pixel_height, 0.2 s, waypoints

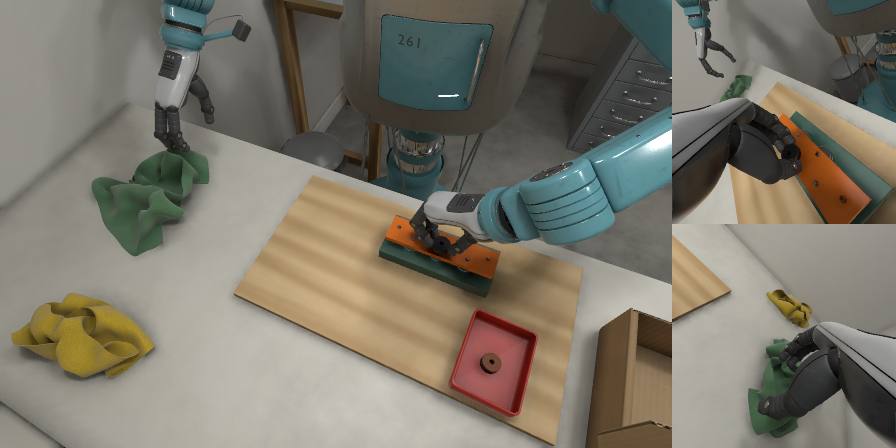R -272 463 524, -1 100 1, -46 1 -89, 60, tips 15 9 125, 21 84 125, 4 84 126. L 138 511 310, 0 100 0, 80 0 -60, 20, tips 15 -29 124, 24 -63 126, 7 -64 125. Base. Camera 592, -4 83 56, 100 5 0

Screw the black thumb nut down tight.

R194130129500500500501t500499500i500501500m500500500 L441242080500557500485t500484495i498509497m500508497 B500500500
